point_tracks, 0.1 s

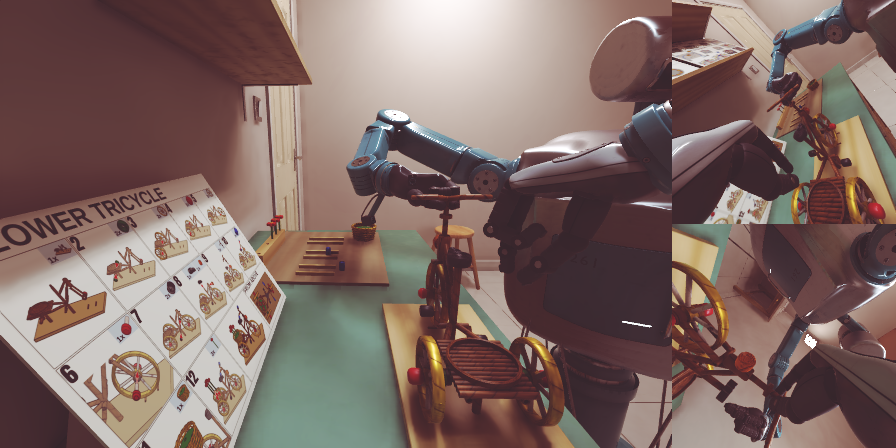R 169 -31 486, 1 32 -95, 100 -5 -1, 0, tips 16 38 124, 17 56 125, 7 45 62. L 187 43 322, -18 89 41, 50 44 -75, 0, tips 15 -37 124, 16 -57 126, 6 -44 74. Base. Camera 1121, -1 -97 -25
0: (423.1, 186.4, 0.599)
1: (437.9, 203.2, 0.486)
2: (450.9, 202.5, 0.486)
3: (0.016, 0.038, 0.124)
4: (0.017, 0.056, 0.125)
5: (0.007, 0.045, 0.062)
10: (574.6, 149.6, 0.273)
11: (526.3, 270.8, 0.315)
12: (508.2, 260.2, 0.330)
13: (0.015, -0.037, 0.124)
14: (0.016, -0.057, 0.126)
15: (0.006, -0.044, 0.074)
base: (0.000, 0.000, 0.000)

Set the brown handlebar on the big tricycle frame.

0: (423.2, 186.8, 0.599)
1: (438.0, 203.7, 0.486)
2: (450.9, 203.1, 0.486)
3: (0.018, 0.050, 0.120)
4: (0.018, 0.044, 0.121)
10: (574.8, 149.4, 0.273)
11: (526.4, 270.7, 0.315)
12: (508.3, 260.0, 0.330)
14: (0.015, -0.056, 0.125)
